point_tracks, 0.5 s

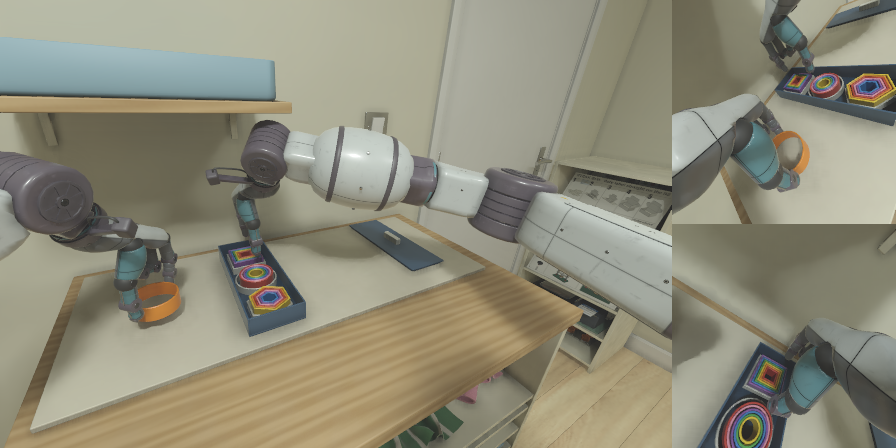R -202 33 706, -4 91 41, -47 -37 80, 50, tips 21 9 153, 21 107 155, 9 54 90. L -327 123 535, -4 92 40, -5 40 -92, 48, tips 22 -11 154, 22 -105 155, 9 -54 85. Base. Camera 1288, 4 -91 -40
0: (245.0, 188.3, 0.658)
1: (253.2, 243.4, 0.678)
2: (245.9, 231.1, 0.734)
3: (0.021, 0.009, 0.153)
4: (0.021, 0.107, 0.155)
5: (0.009, 0.054, 0.090)
10: (137.2, 231.1, 0.487)
11: (139.8, 304.0, 0.504)
12: (163.2, 280.9, 0.566)
13: (0.022, -0.011, 0.154)
14: (0.022, -0.105, 0.155)
15: (0.009, -0.054, 0.085)
base: (0.000, 0.000, 0.000)

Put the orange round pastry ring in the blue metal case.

0: (290.7, 190.8, 0.649)
1: (297.7, 246.7, 0.668)
2: (286.7, 234.1, 0.725)
3: (0.021, 0.008, 0.153)
5: (0.009, 0.054, 0.092)
10: (179.0, 210.1, 0.514)
11: (181.2, 277.5, 0.538)
12: (197.8, 262.3, 0.587)
13: (0.022, -0.021, 0.153)
14: (0.023, -0.095, 0.155)
15: (0.009, -0.054, 0.080)
